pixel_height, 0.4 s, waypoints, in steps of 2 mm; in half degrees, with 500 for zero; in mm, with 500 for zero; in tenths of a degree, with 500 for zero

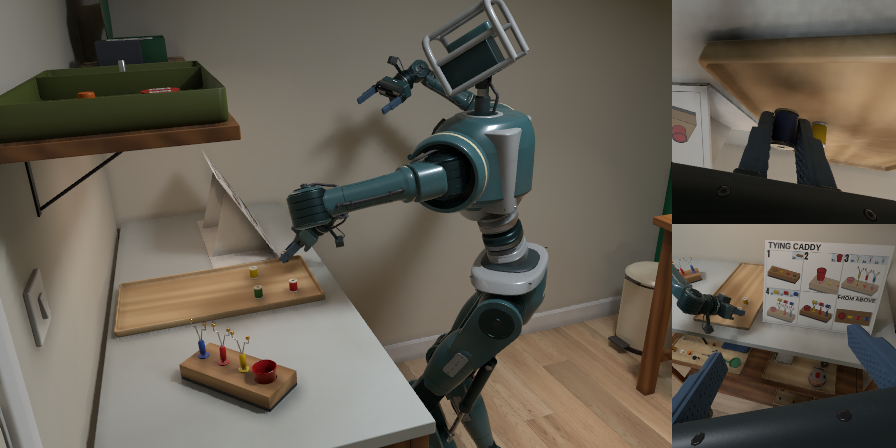R 107 301 1843, -75 42 -50, -61 -16 78, 110. L -166 640 1436, -71 70 7, -9 1 -100, 20. Base. Camera 1536, -1 36 93, 100 4 0

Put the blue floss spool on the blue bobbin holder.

R372104617 L284241470500499500480 B500500500
